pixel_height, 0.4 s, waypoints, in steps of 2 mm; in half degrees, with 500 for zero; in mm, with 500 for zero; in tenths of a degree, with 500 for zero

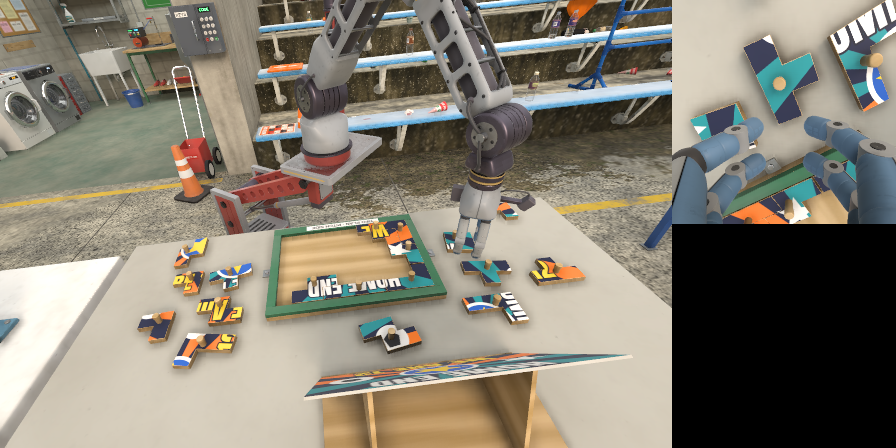R 252 457 502, -1 100 2, -41 1 -91, 34, tips 19 -25 147, 18 26 147, -18 25 147, -18 -25 147. Base. Camera 1335, -5 61 79, 100 8 0

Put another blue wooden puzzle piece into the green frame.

R480251429500501499501t500500500i500499500m500500500r500500500 B500500500
